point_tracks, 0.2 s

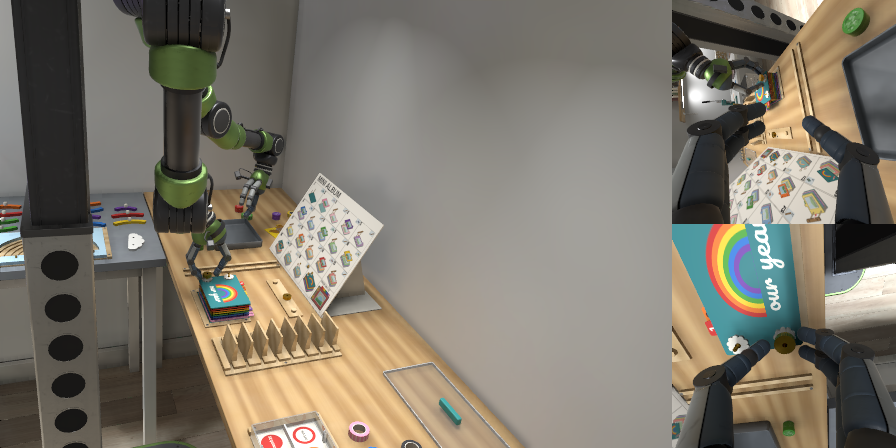R -347 129 1531, -12 92 38, -93 3 -35, 30, tips 0 -24 145, 12 23 147, -12 23 147. L -281 -50 1776, -26 77 -59, -7 59 80, 40, tips 0 29 146, 12 -28 147, -12 -28 147. Base. Camera 1629, 12 -91 -39
0: (208.1, 230.1, 1.485)
1: (216.1, 270.0, 1.540)
2: (197.3, 271.0, 1.522)
3: (0.000, -0.024, 0.145)
4: (0.012, 0.023, 0.147)
5: (-0.012, 0.023, 0.147)
10: (258.6, 179.5, 1.847)
11: (246.0, 212.8, 1.801)
12: (244.9, 201.1, 1.752)
13: (0.000, 0.029, 0.146)
14: (0.012, -0.028, 0.147)
15: (-0.012, -0.028, 0.147)
base: (0.000, 0.000, 0.000)

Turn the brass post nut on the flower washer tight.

0: (208.0, 230.0, 1.484)
1: (213.7, 267.5, 1.550)
2: (199.6, 273.3, 1.511)
3: (0.000, -0.024, 0.146)
10: (258.6, 179.5, 1.847)
11: (246.1, 212.9, 1.801)
12: (245.0, 201.1, 1.752)
14: (0.012, -0.027, 0.147)
15: (-0.012, -0.027, 0.146)
